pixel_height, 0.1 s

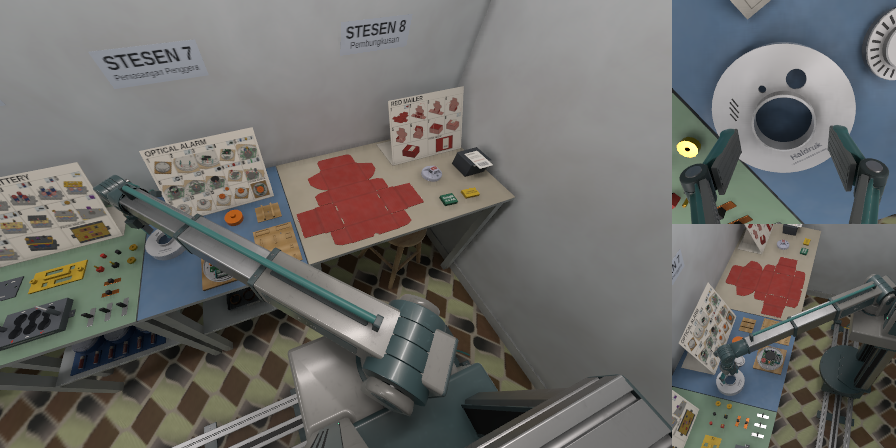R -663 753 508, 0 100 0, 98 0 -18, 75. Base. Camera 830, 0 81 59, 100 0 0

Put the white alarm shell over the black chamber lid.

R160233069500500500500 B500500500
